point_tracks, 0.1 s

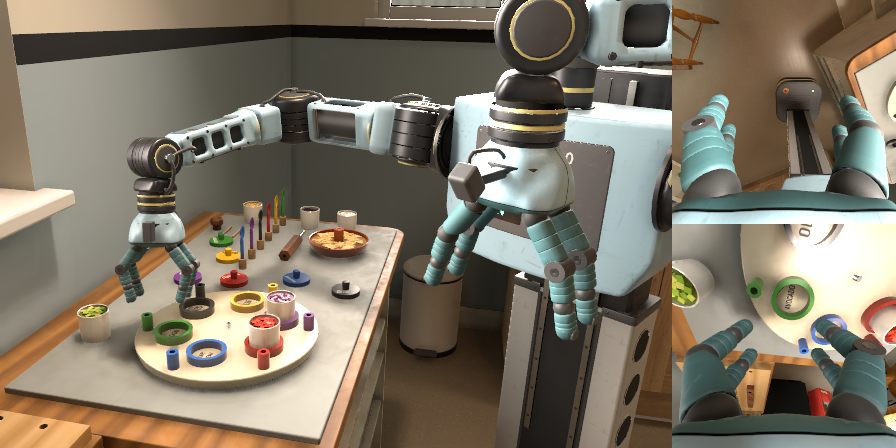R -292 112 994, -1 99 14, 100 1 -2, 64, tips 19 -40 131, 19 40 131, -19 40 131, -19 -40 131. L 151 58 533, -2 94 33, -69 -25 68, 112, tips 19 66 131, 19 -66 131, -19 -66 131, -19 66 131. Base. Camera 561, 2 -94 -33
0: (156.1, 218.9, 0.977)
1: (133.1, 290.5, 0.994)
2: (183.7, 291.2, 0.993)
3: (0.019, -0.040, 0.131)
4: (0.019, 0.040, 0.131)
5: (-0.019, 0.040, 0.131)
6: (-0.019, -0.040, 0.131)
10: (521.7, 155.9, 0.493)
11: (445.2, 266.5, 0.578)
12: (576.9, 315.1, 0.488)
13: (0.019, 0.066, 0.131)
14: (0.019, -0.066, 0.131)
15: (-0.019, -0.066, 0.131)
16: (-0.019, 0.066, 0.131)
base: (0.000, 0.000, 0.000)

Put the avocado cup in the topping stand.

0: (125.3, 219.5, 0.991)
1: (102.9, 286.6, 1.021)
2: (147.9, 292.7, 1.003)
4: (0.019, 0.041, 0.131)
6: (-0.019, -0.041, 0.131)
10: (522.0, 156.0, 0.493)
11: (445.3, 266.6, 0.577)
12: (577.0, 315.4, 0.488)
